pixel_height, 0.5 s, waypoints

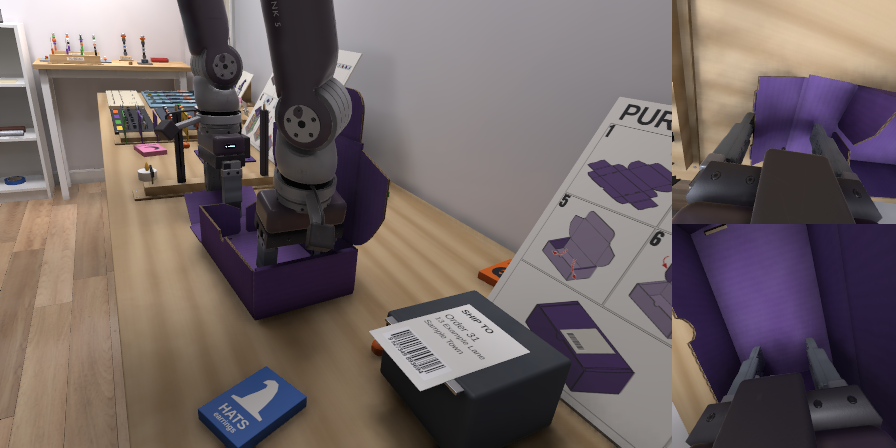R -38 301 507, -9 98 20, 90 0 44, 60. L -174 292 721, 2 100 -5, 52 -6 -85, 80. Base. Camera 318, 3 40 91, 100 -6 0

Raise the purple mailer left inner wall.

R291285003501500501499 L227189057498500499500 B500500500
